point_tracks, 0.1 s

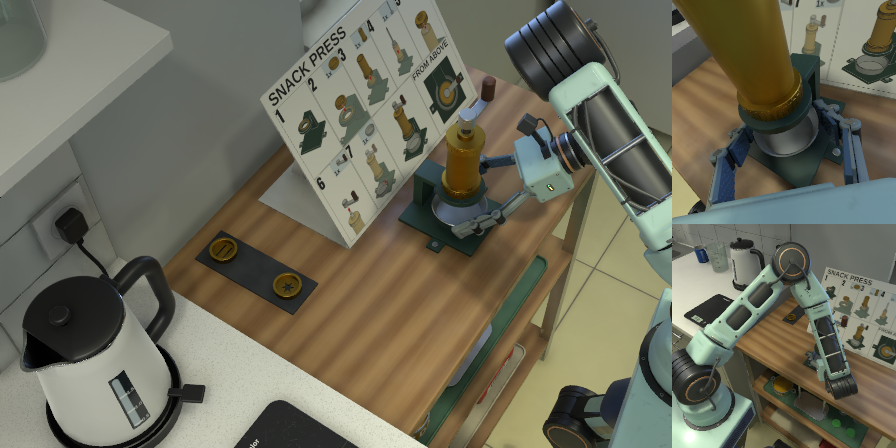R 202 -31 1458, -82 41 41, -8 -78 62, 89. Base. Camera 1176, -5 -61 -79
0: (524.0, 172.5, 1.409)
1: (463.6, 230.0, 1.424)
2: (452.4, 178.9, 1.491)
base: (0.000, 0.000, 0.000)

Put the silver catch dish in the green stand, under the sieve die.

0: (523.2, 174.3, 1.412)
1: (462.5, 230.2, 1.429)
2: (452.1, 181.9, 1.493)
